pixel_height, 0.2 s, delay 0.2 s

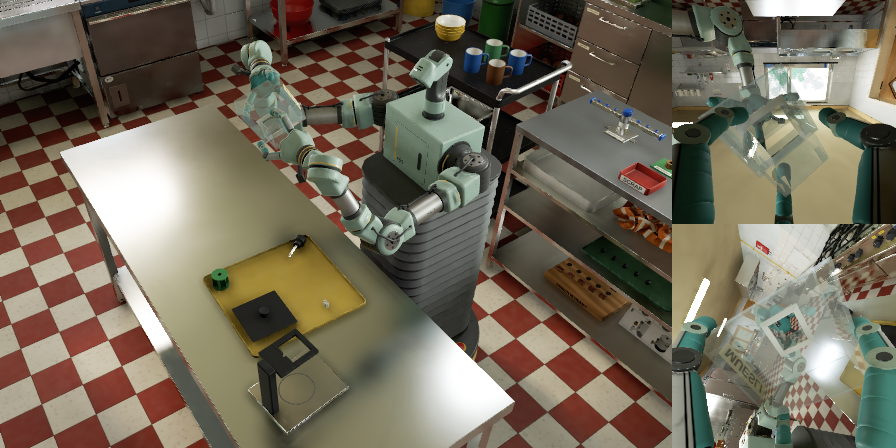R -174 920 1538, 26 13 -96, -3 99 12, 142, tips 0 -87 143, 73 41 145, -76 43 143. L -156 939 1432, -56 7 82, -70 49 -52, 89, tips 0 52 146, 46 -26 146, -45 -26 146. Base. Camera 1453, 0 66 75, 100 0 0

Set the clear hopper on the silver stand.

R265092531514502504499t499520506i483489506m522481508 L284143507496498500489t500492500i492504500m508504500 B500500500
